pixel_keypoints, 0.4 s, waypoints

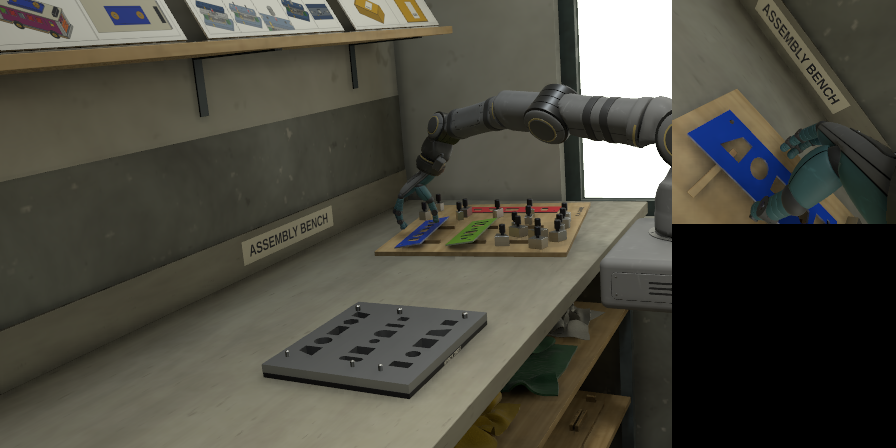R 186 -7 1777, 26 95 15, -89 17 43, 65, tips 13 1 105, 18 78 106, 3 78 105. Base. Camera 433, -10 -97 -21

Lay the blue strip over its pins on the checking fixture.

R569431505599503505564512505t500500500i500500500m500500500 B500500500
